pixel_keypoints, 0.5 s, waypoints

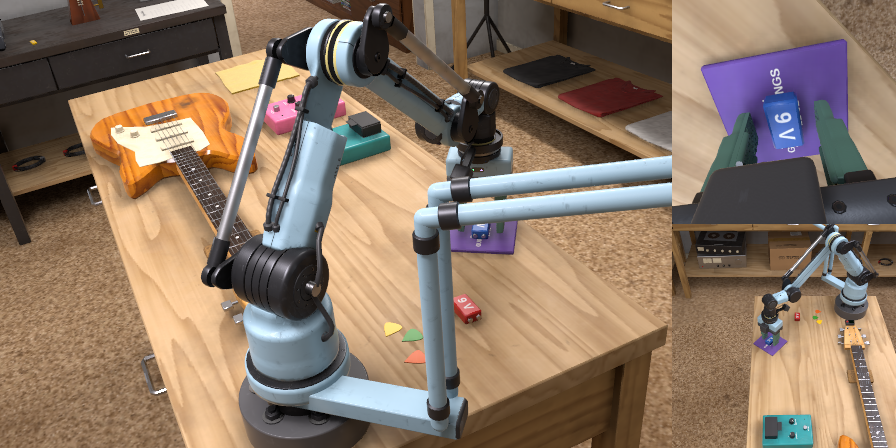R 231 -4 1163, 12 84 53, 96 4 -29, 50. Camera 662, -13 -84 -52

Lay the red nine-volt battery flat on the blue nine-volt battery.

R634374411613487411660481421
